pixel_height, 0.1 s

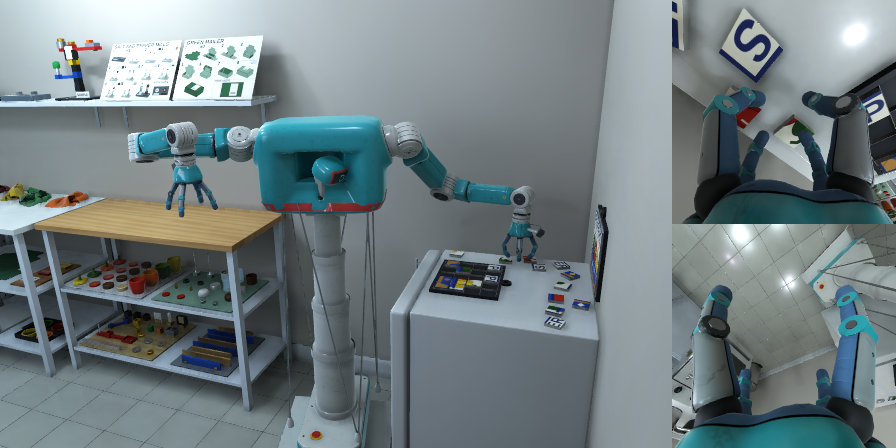R -449 422 1507, 0 100 0, 99 0 -14, 126, tips 0 -73 123, 72 0 123, 0 72 123, -72 0 123. L 622 717 1745, -1 100 -1, -29 -1 -96, 56, tips 0 35 123, 35 0 123, 0 -35 123, -34 0 123. Base. Camera 756, -1 31 95, 100 4 0

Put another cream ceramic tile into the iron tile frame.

R191205334i500500500r500500500 L527252037500497500500t500499500i500500500m500500500r500500500 B500500500
